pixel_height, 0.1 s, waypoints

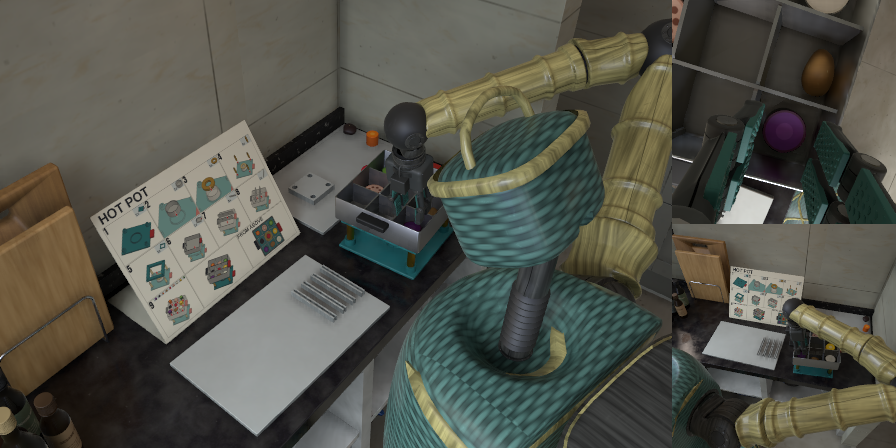R 151 932 1094, 11 98 17, 83 0 -55, 41. Base. Camera 1121, 0 67 74, 100 1 0

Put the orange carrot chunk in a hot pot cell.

R400174206501501499503 B500500500
